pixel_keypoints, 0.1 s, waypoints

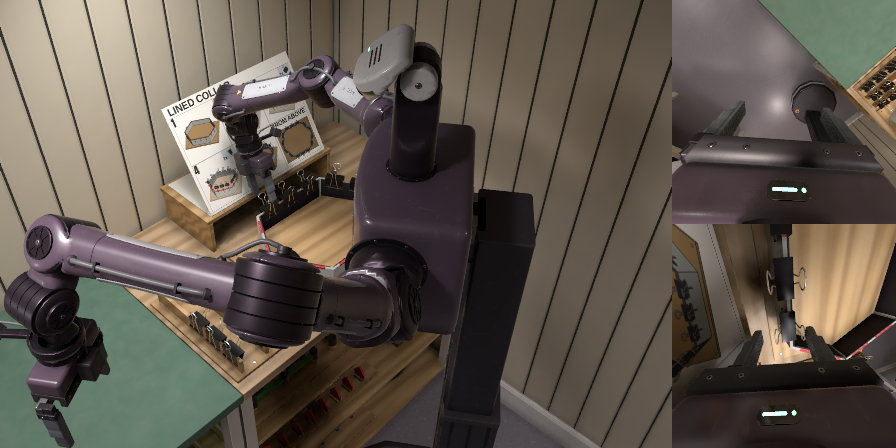R -192 -80 1868, 21 85 48, 69 22 -70, 61. L -356 251 990, 0 75 67, 17 -66 74, 110. Base. Camera 1313, 0 -75 -67

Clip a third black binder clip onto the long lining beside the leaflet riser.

R415394500419450499436458502 L227683500268708500228824500 B500499500
